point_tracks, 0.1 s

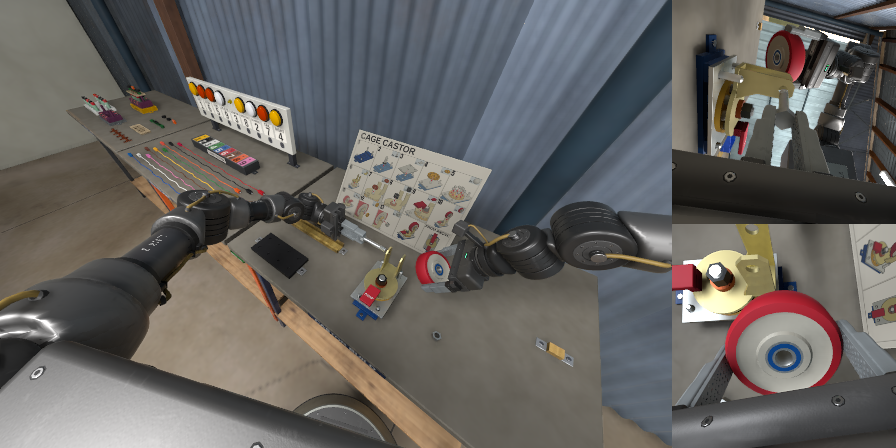R 249 118 570, -44 33 84, 51 -68 53, 98. L 71 36 641, 79 44 -43, 0 -70 -72, 18. Base. Camera 597, 0 -70 -72
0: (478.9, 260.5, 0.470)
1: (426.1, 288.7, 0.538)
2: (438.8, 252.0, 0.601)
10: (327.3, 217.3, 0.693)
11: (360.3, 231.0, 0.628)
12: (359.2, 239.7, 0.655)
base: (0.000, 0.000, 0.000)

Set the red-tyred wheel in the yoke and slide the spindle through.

0: (477.0, 257.8, 0.460)
1: (414.7, 272.8, 0.526)
2: (429.2, 238.3, 0.578)
10: (327.2, 217.3, 0.693)
11: (360.0, 231.9, 0.631)
12: (359.1, 238.7, 0.652)
